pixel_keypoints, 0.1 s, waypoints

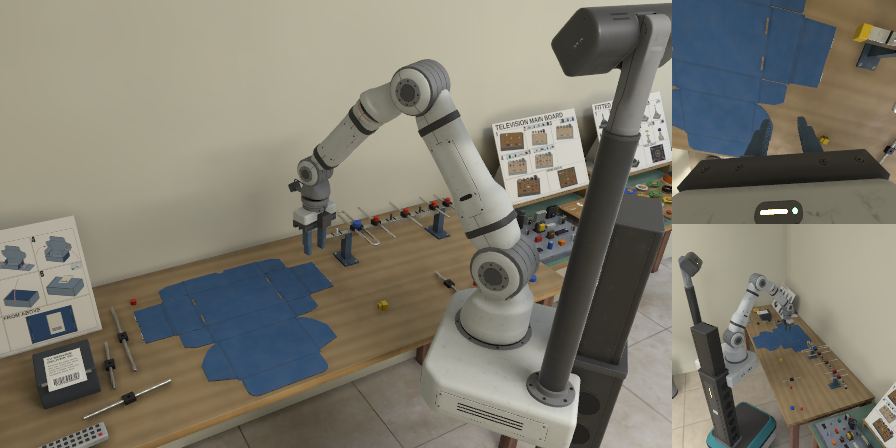R -57 60 1549, -3 87 49, 70 -33 63, 38. Base. Camera 1003, 2 -87 -49

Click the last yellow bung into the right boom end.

R493484507483545512502540501 B499500500
